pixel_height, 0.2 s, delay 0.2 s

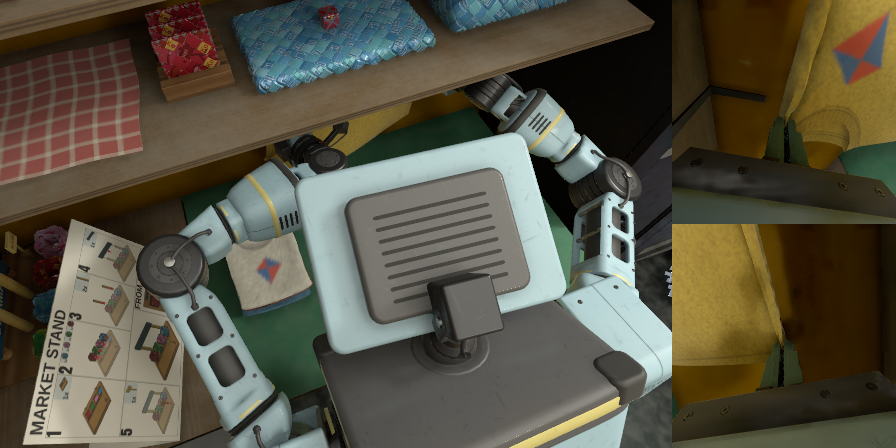R 173 630 851, -54 14 83, -9 -99 11, 3. L -153 631 641, -56 14 82, 8 99 -12, 4. Base. Camera 980, -3 86 52, 100 4 0

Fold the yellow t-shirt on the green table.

R421048350500500500497 L275118349500500500499 B500500500
